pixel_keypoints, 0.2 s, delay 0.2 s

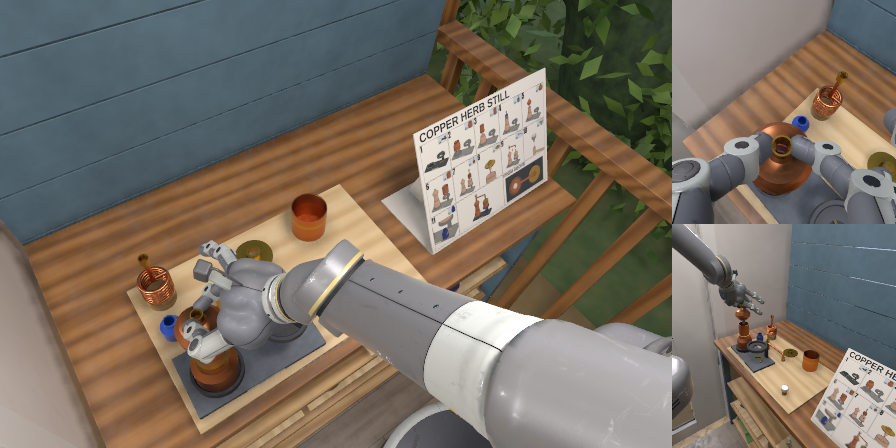R -197 131 699, -73 22 64, 24 -80 55, 12, tips 0 -21 175, 30 95 176, 0 14 177, -30 94 176. Base. Camera 940, 7 -58 -81

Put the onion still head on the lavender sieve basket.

R416627523363648526369630516t500517493i500500500m500473486r500500500 B500500500
